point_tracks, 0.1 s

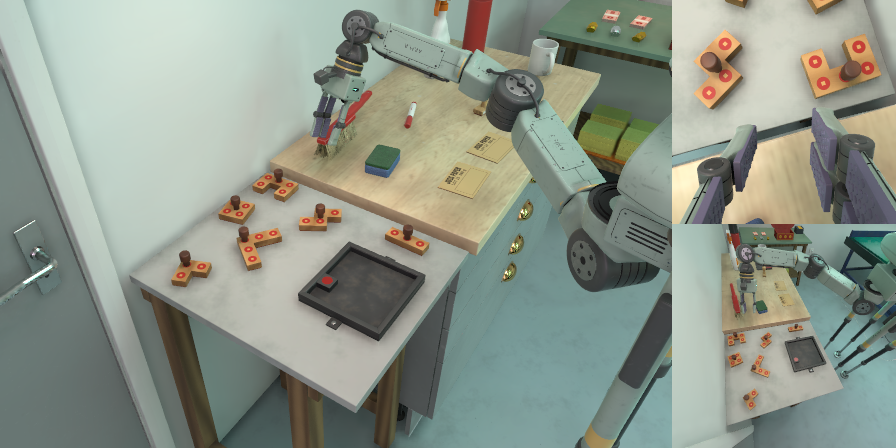R -21 -209 1339, -31 88 37, -65 -48 59, 39. Base. Camera 830, 0 -77 -64
0: (342.0, 82.5, 1.294)
1: (334.0, 137.6, 1.322)
2: (317.9, 127.8, 1.356)
base: (0.000, 0.000, 0.000)

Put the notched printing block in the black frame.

0: (324.3, 88.9, 1.303)
1: (308.3, 141.5, 1.331)
2: (298.1, 129.8, 1.372)
